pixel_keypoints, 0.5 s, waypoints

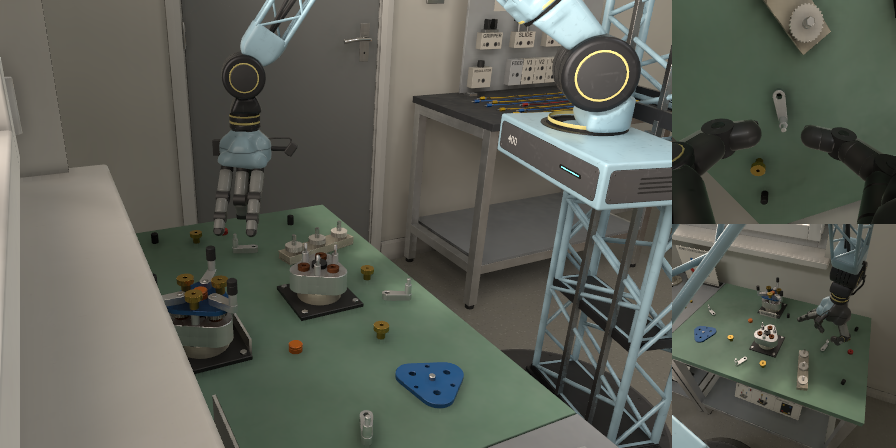R -180 -22 1239, -2 93 36, -6 36 -93, 36, tips 0 -33 159, 30 124 157, 0 26 160, -30 124 157. Base. Camera 562, 2 -92 -40

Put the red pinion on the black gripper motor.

R393403549400476548390490547t500502498i500501500m500501501r500500499 B500500500
